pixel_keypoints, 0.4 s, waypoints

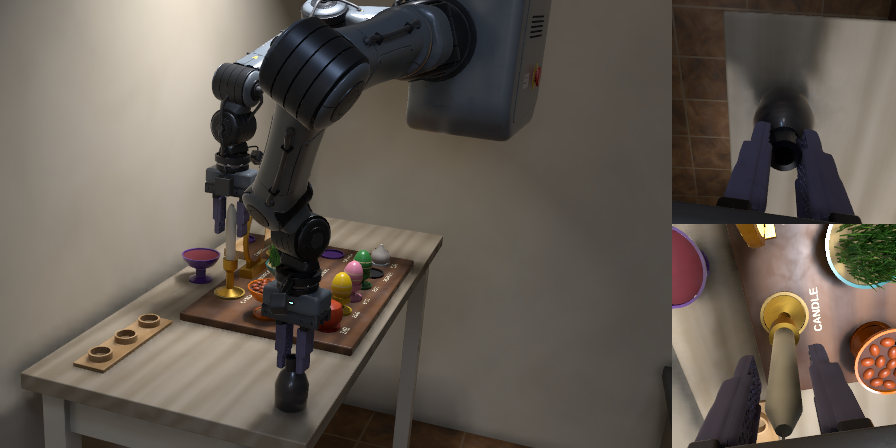R -211 8 1521, -7 95 30, 95 15 -27, 38. L -66 212 1176, -7 95 30, -90 -19 40, 23. Base. Camera 634, 7 -95 -30

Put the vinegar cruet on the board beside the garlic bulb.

R396399495382483495408490495 L458573490444678489465686490 B500500500
